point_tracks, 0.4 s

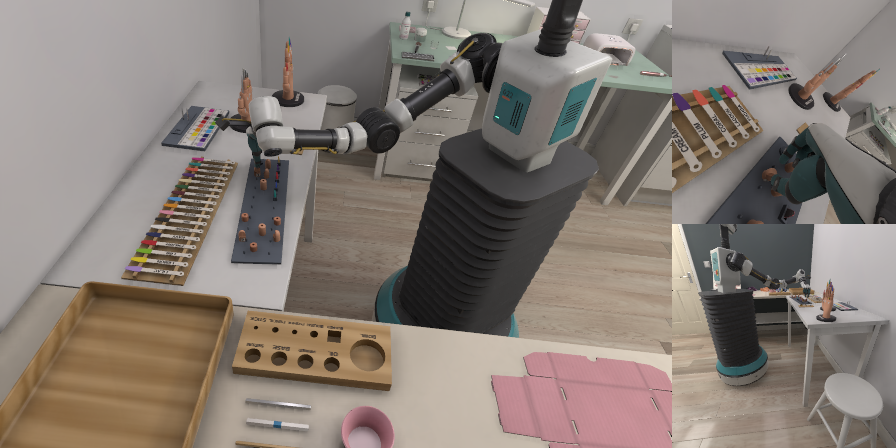R -226 -181 1193, -8 74 66, -28 -66 70, 8, tips 15 30 124, 15 63 125, 6 43 74, -10 40 66, -22 39 60. Base. Camera 1516, 8 -74 -66
0: (253.5, 120.9, 1.114)
1: (256.1, 161.9, 1.183)
2: (254.7, 156.4, 1.203)
3: (0.015, 0.030, 0.124)
4: (0.015, 0.063, 0.125)
5: (0.006, 0.043, 0.074)
6: (-0.010, 0.040, 0.066)
7: (-0.022, 0.039, 0.060)
base: (0.000, 0.000, 0.000)

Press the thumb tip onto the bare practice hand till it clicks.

0: (254.4, 128.1, 1.127)
1: (256.8, 167.4, 1.199)
2: (255.7, 163.3, 1.214)
3: (0.015, 0.035, 0.124)
4: (0.016, 0.058, 0.125)
5: (0.006, 0.043, 0.075)
